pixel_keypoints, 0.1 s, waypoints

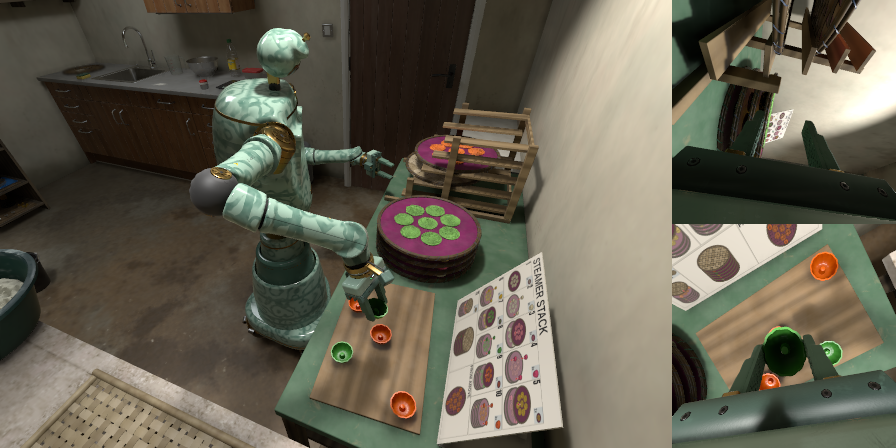R 100 206 789, 33 83 45, -59 56 -59, 49. L 235 -229 1387, 68 44 -58, -4 -78 -63, 50. Base. Camera 837, -4 -78 -62

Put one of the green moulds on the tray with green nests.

R543537549559579547550603554 L537390525559391528558412527 B500500500
